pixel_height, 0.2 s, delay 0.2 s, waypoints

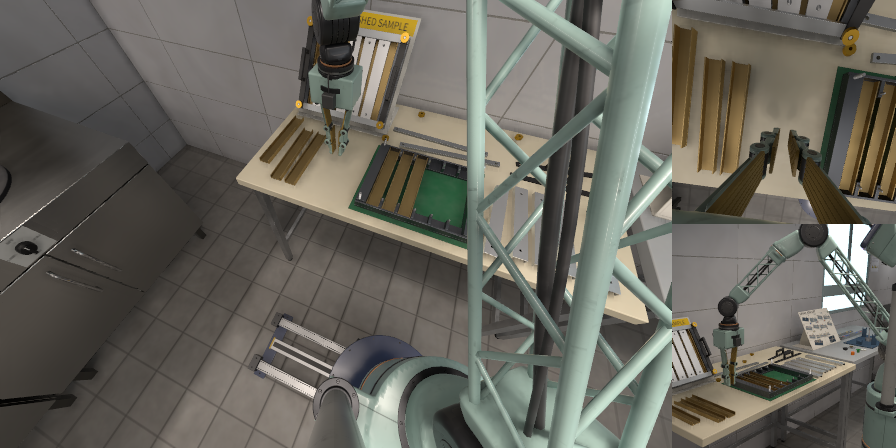R 3 540 625, 1 100 -1, 93 -2 -37, 18. Base. Camera 634, 0 86 51, 100 0 0

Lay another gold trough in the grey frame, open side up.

R313144074501503501500 B500500500
